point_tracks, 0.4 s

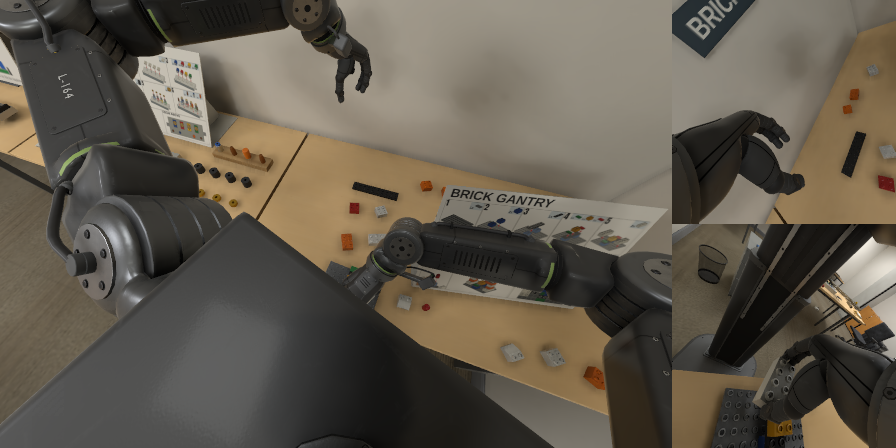R 57 176 517, 1 48 88, -77 56 -30, 58, tips 12 4 105, 19 74 106, 5 75 105, -8 35 47, -18 35 43. L 34 -288 488, 0 48 88, -74 59 -32, 45, tips 12 -10 104, 20 -68 105, 5 -68 105, -8 -34 55, -18 -33 50. Base. Camera 1416, 0 -48 -88
0: (365.5, 287.2, 0.412)
1: (372.0, 288.2, 0.529)
2: (346.8, 310.6, 0.505)
3: (0.012, 0.004, 0.105)
4: (0.019, 0.074, 0.106)
5: (0.005, 0.075, 0.105)
6: (-0.008, 0.035, 0.047)
7: (-0.018, 0.035, 0.043)
10: (354.5, 20.5, 0.382)
11: (339.5, 96.8, 0.477)
12: (360.8, 84.9, 0.498)
13: (0.012, -0.010, 0.104)
14: (0.020, -0.068, 0.105)
15: (0.005, -0.068, 0.105)
16: (-0.008, -0.034, 0.055)
17: (-0.018, -0.033, 0.050)
base: (0.000, 0.000, 0.000)

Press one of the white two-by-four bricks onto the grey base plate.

0: (365.4, 287.6, 0.411)
1: (369.5, 290.4, 0.526)
2: (349.2, 308.7, 0.507)
3: (0.014, 0.026, 0.103)
4: (0.019, 0.063, 0.106)
5: (0.005, 0.063, 0.104)
6: (-0.008, 0.036, 0.047)
7: (-0.018, 0.035, 0.042)
10: (354.3, 20.4, 0.382)
11: (339.3, 96.8, 0.476)
12: (360.7, 84.8, 0.497)
13: (0.012, -0.011, 0.104)
17: (-0.017, -0.033, 0.050)
base: (0.055, -0.023, -0.001)
